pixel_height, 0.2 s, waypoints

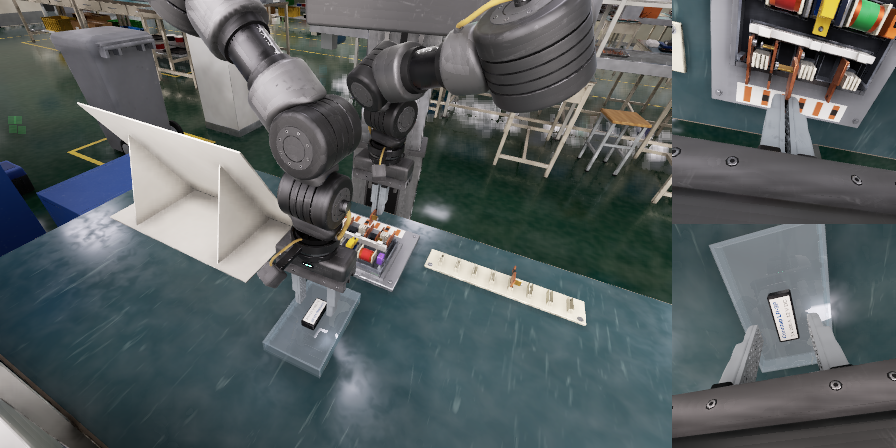R -19 437 342, 0 100 0, -90 0 43, 46. L 106 416 581, 1 100 0, -89 1 46, 2. Base. Camera 502, 2 62 78, 100 -3 0

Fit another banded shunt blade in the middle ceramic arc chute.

R316300065500501500500 L364208073499500501498 B500500500
